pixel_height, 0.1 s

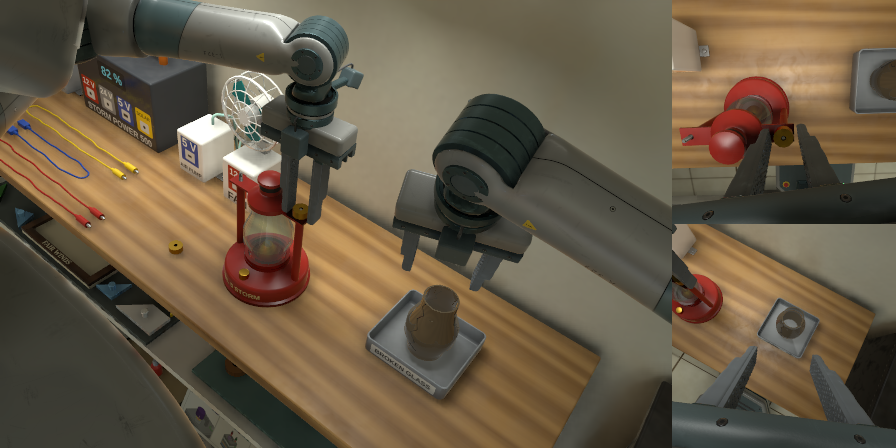R 182 501 490, 12 92 37, 95 0 -30, 72. L 11 598 690, 0 100 0, 85 0 -52, 35. Camera 793, 7 67 74, 99 -11 0

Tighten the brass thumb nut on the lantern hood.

R442268292 L300208195500434500500
